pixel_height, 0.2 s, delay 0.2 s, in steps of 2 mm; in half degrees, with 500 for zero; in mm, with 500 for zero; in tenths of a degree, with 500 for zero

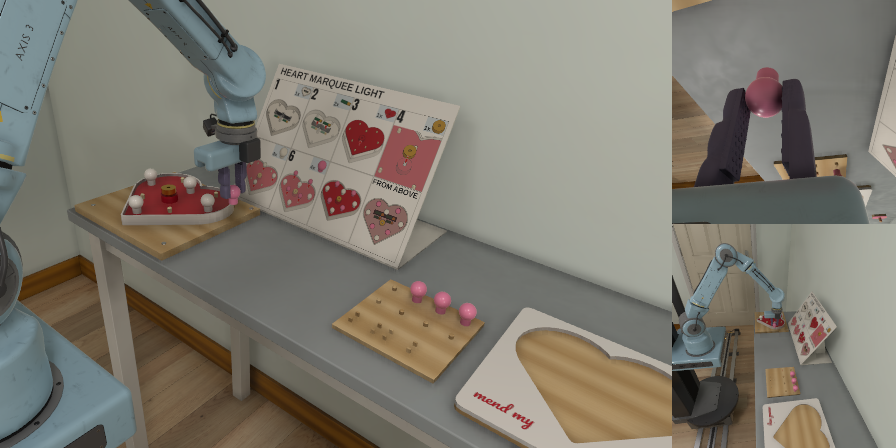R -150 396 870, 1 100 -1, 61 0 79, 24. Base. Camera 1303, 3 47 88, 100 -6 0

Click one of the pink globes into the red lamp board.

R192173453500500500476
